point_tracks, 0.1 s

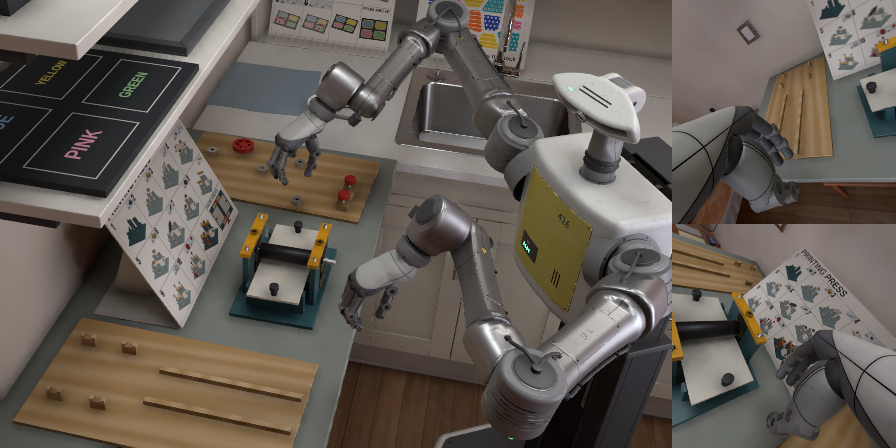R -91 -112 1916, -6 80 60, -91 21 -36, 44, tips 14 20 134, 26 80 136, 7 81 135, -11 44 71. L 58 163 1543, -6 79 61, 95 -13 27, 30, tips 15 -28 134, 25 -74 135, 7 -73 135, -11 -74 131. Base. Camera 1235, 6 -80 -60
0: (296.3, 127.7, 1.844)
1: (307.8, 171.1, 1.927)
2: (281.7, 176.3, 1.904)
3: (0.014, 0.020, 0.134)
4: (0.026, 0.080, 0.136)
5: (0.007, 0.081, 0.135)
6: (-0.011, 0.044, 0.071)
10: (372.5, 261.9, 1.470)
11: (379.5, 310.1, 1.549)
12: (353.8, 314.5, 1.536)
13: (0.015, -0.028, 0.134)
14: (0.025, -0.074, 0.135)
15: (0.007, -0.073, 0.135)
16: (-0.011, -0.074, 0.131)
base: (0.000, 0.000, 0.000)

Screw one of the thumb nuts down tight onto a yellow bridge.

0: (297.7, 125.0, 1.886)
1: (308.3, 167.3, 1.970)
2: (284.0, 172.8, 1.946)
3: (0.013, 0.021, 0.134)
4: (0.026, 0.078, 0.136)
5: (0.007, 0.080, 0.135)
6: (-0.010, 0.044, 0.071)
10: (372.5, 261.8, 1.470)
11: (379.5, 310.0, 1.549)
12: (353.9, 314.4, 1.536)
